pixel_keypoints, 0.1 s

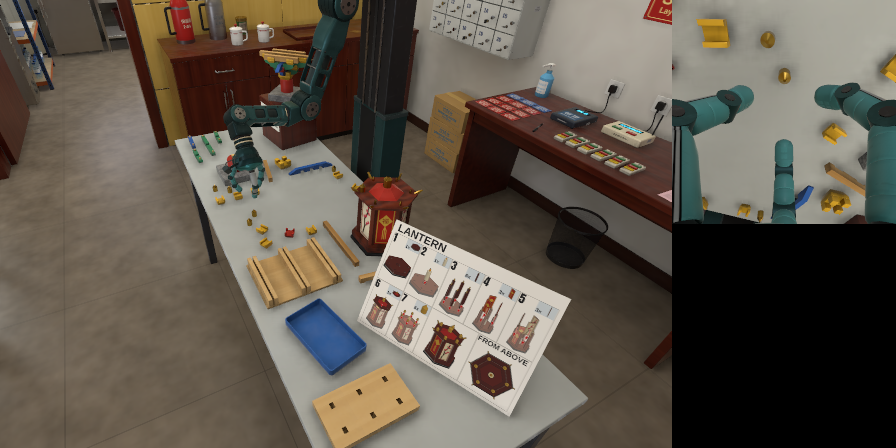R -293 -122 1385, -3 78 63, -46 -57 68, 59, tips 0 -38 152, 33 19 152, -33 19 152. Base. Camera 896, 2 -78 -62

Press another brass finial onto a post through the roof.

R412408510419464507411443512t500500500i500500500m500500500
